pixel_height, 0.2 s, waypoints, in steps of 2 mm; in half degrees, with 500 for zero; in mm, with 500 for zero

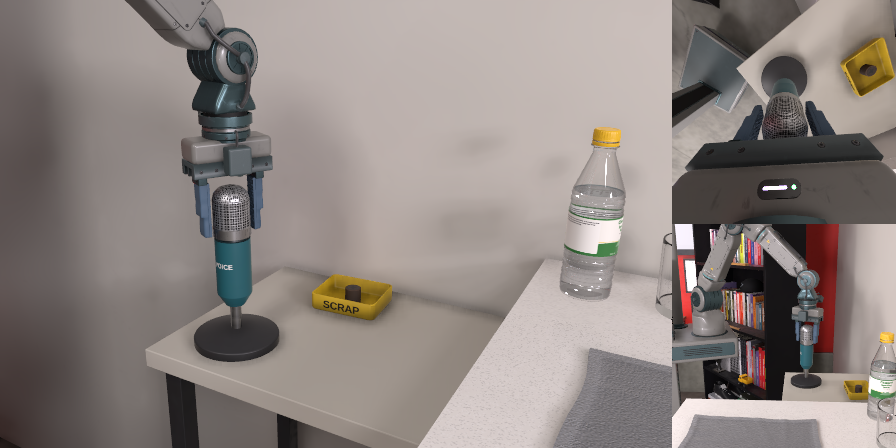R -143 279 827, 0 100 0, 85 0 53, 61. Camera 1260, 0 32 95, 100 -1 0

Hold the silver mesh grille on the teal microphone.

R230222490500443500500
